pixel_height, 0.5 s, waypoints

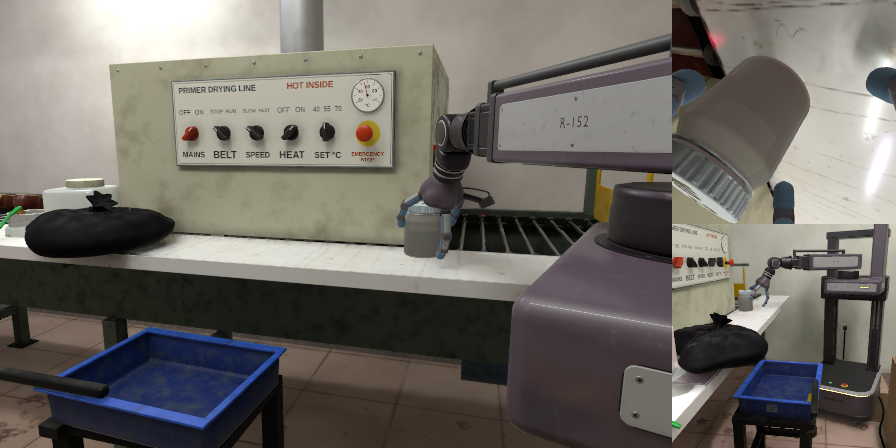R 208 195 1009, -8 85 51, -79 26 -55, 116, tips 0 -65 146, 58 33 146, -58 33 146. Camera 540, 0 17 98, 100 1 0

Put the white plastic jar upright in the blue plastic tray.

R424227344500500500473t500512500i486492500m514492500
